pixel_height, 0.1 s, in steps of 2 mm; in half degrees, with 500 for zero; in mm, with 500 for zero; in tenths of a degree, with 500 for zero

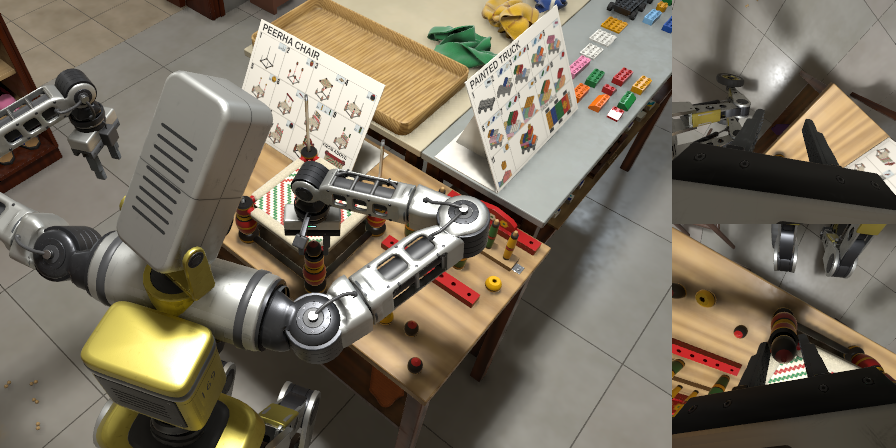R -45 1026 748, -1 100 0, -100 -1 1, 41. L -501 957 928, 0 100 0, 27 0 96, 54. Base. Camera 1899, 0 78 62, 100 0 0

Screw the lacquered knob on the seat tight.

R313247437500505500500 L107163471500500500500 B500500500
